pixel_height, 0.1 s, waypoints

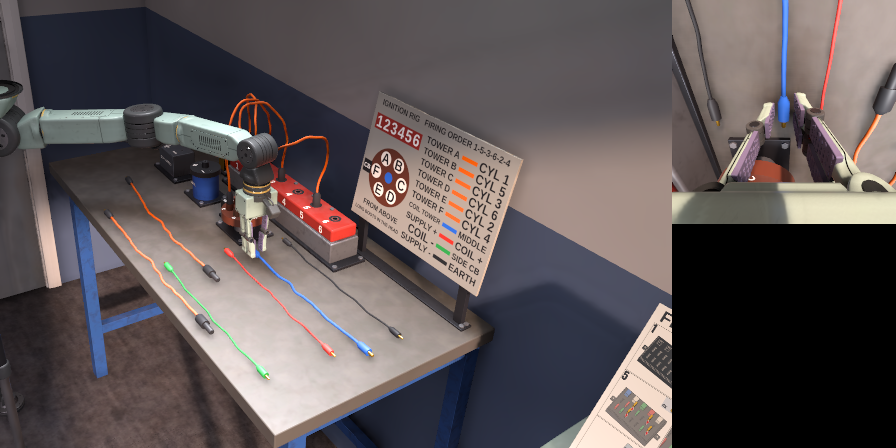R -133 878 1409, 0 100 -1, -80 -1 -60, 24. Base. Camera 909, 3 50 87, 100 -7 0

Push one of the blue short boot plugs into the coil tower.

R256249020501501499500 B500500500
